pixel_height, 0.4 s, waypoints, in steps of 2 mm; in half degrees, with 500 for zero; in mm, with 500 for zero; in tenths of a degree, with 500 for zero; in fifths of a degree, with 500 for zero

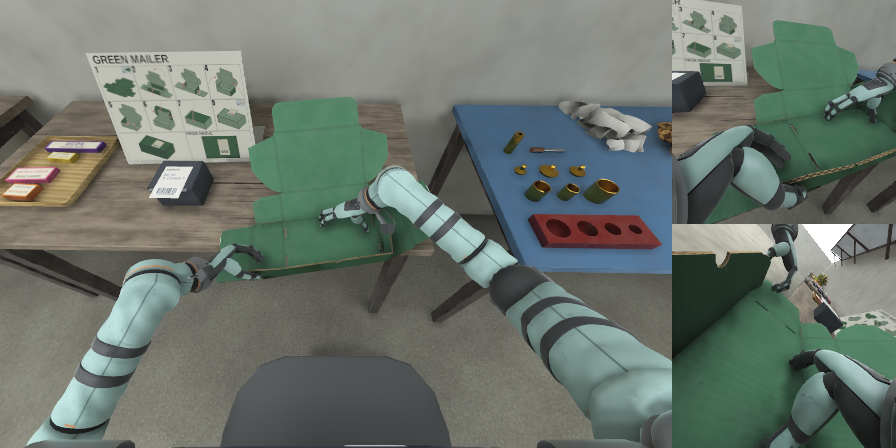R 22 555 360, -2 100 1, -98 -3 18, 81, tips 13 -22 97, 18 100 98, 4 101 98. L -177 518 232, 72 70 -1, 16 -17 -97, 34, tips 13 -16 104, 17 -63 105, 3 -63 105. Base. Head 0 48. Camera 1340, 0 83 56, 100 0 0

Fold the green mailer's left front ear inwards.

R343229389499500499500t500501500i500499500m497498503 L271245412500500500499t500500500i500500500m500500500 B500500500
